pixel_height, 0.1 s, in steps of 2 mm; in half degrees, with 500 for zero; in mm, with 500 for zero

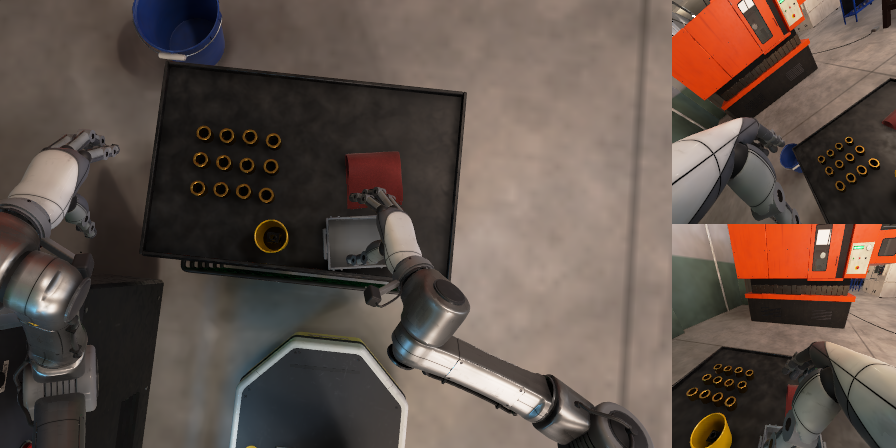R 38 908 68, -56 82 10, 16 -1 99, 91, tips 10 -2 134, 25 105 136, 6 105 135, -11 106 131. L -333 736 111, 0 100 0, -11 0 -99, 104, tips 9 10 133, 25 -112 135, 6 -113 135, -11 -113 131. Camera 1869, 1 100 8, 100 -1 0

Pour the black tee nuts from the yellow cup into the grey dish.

R331236459503502518501t500499500i500500500m500500500r500500500 L099189567500500500500
